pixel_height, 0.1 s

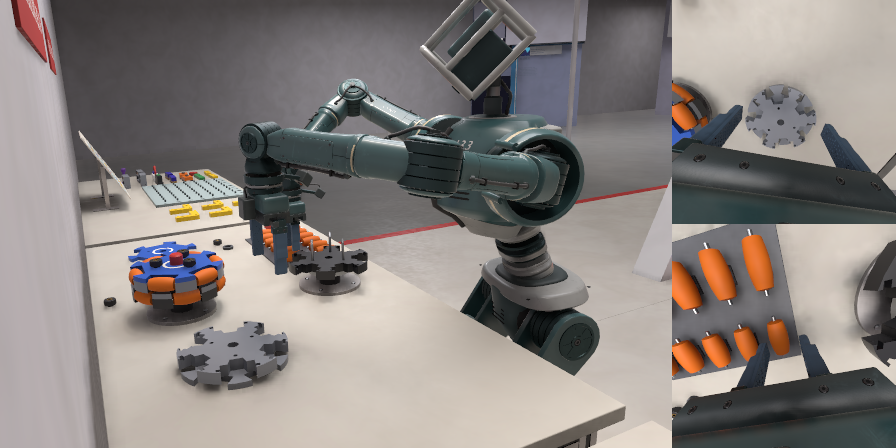R -135 428 1429, 1 100 -1, 43 -1 -90, 42. L -132 306 942, -1 100 0, 45 1 -90, 110. Base. Camera 480, -1 26 97, 100 4 0

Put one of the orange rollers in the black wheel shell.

R291244047 L268256174 B500500500
